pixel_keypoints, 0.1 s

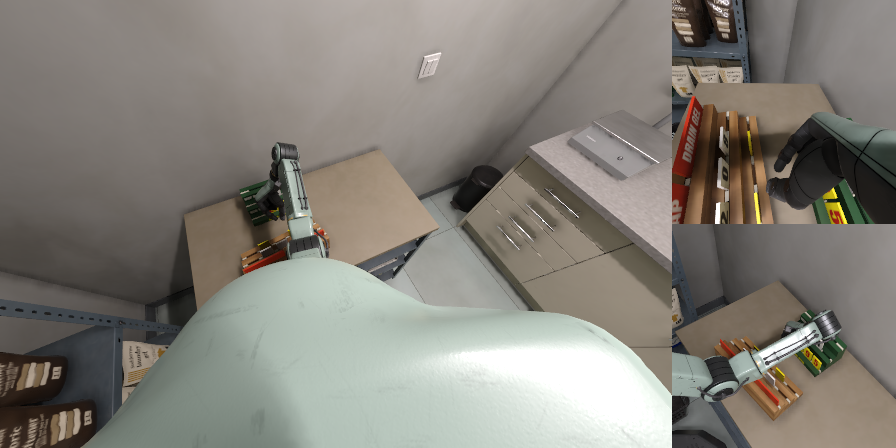R -235 -31 885, 22 77 60, -96 4 29, 2, tips 24 31 149, 27 60 147, 7 43 87, -12 40 81. Camera 889, 0 -49 -87

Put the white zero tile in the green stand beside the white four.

R432450495441491493440491490t501499500i500499499m500500500r500500500
